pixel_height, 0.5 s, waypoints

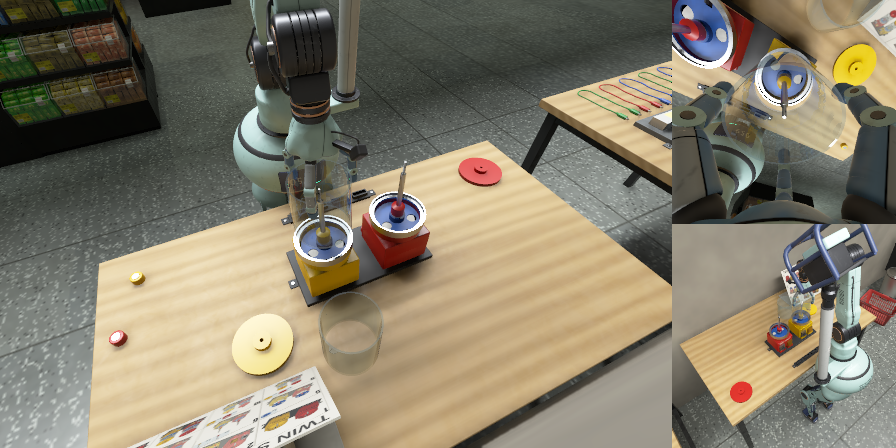R -46 419 456, 0 100 0, -92 0 -39, 118, tips 0 -69 148, 57 33 147, -57 33 147. Base. Camera 718, -2 76 65, 100 3 0

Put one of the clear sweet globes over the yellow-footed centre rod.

R319195273500500500485t500510501i481491501m519491501 B500500500
